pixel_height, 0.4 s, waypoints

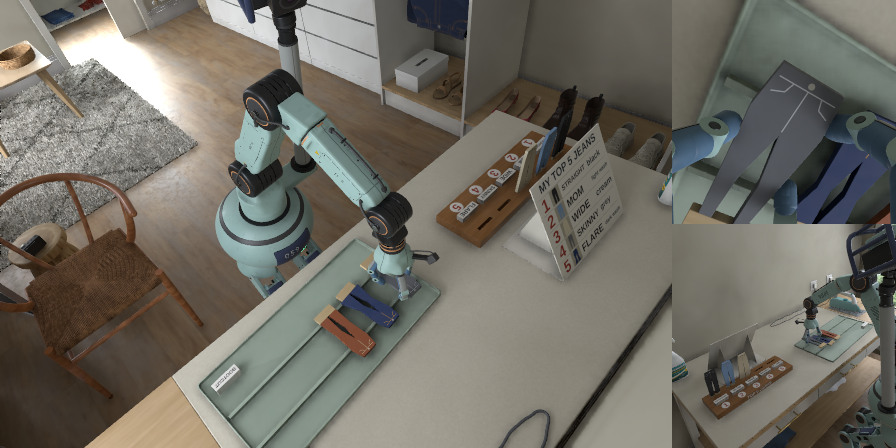R 7 944 633, 1 100 0, -70 0 -71, 60, tips 0 -41 147, 32 20 146, -31 19 146. Base. Camera 1001, -11 74 66, 99 15 0

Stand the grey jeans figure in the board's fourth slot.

R395278071500500500485t500509498i497492498m501496499 B500501500
